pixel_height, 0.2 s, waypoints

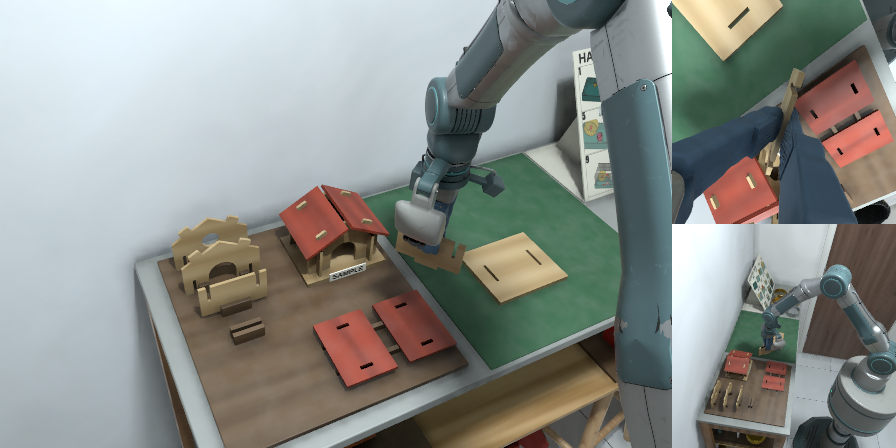R 178 659 692, -1 100 -1, -46 -1 -89, 4. Base. Camera 778, 3 67 74, 100 -5 0

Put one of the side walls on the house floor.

R455237116501519499496
